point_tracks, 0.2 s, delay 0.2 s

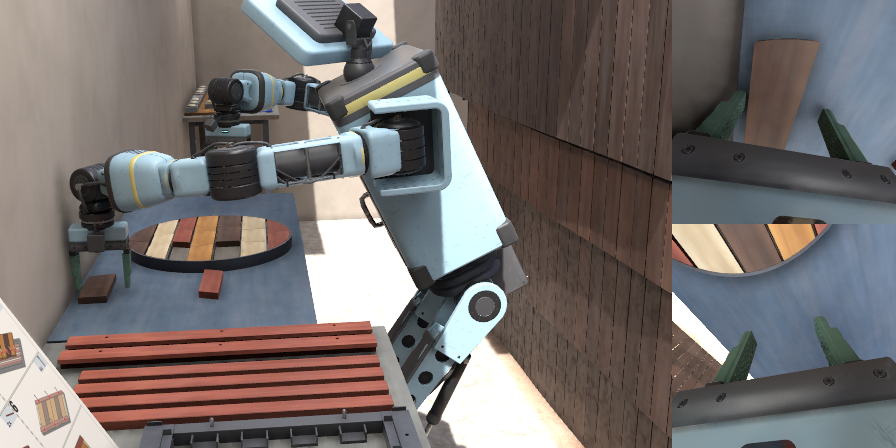R -281 -143 2204, 2 96 26, -99 -3 17, 70. L -476 118 1698, 1 96 27, 99 -4 11, 86. Base. Camera 583, -2 -96 -27
0: (226.6, 124.1, 2.173)
1: (245.2, 169.5, 2.197)
2: (212.6, 168.8, 2.212)
10: (97.0, 224.5, 1.666)
11: (128.8, 279.7, 1.704)
12: (75.4, 282.3, 1.692)
base: (0.000, 0.000, 0.000)

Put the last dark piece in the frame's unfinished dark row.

0: (226.5, 124.1, 2.173)
1: (245.1, 169.5, 2.197)
2: (212.6, 168.9, 2.212)
10: (97.0, 224.7, 1.666)
11: (118.8, 280.5, 1.702)
12: (85.5, 282.1, 1.694)
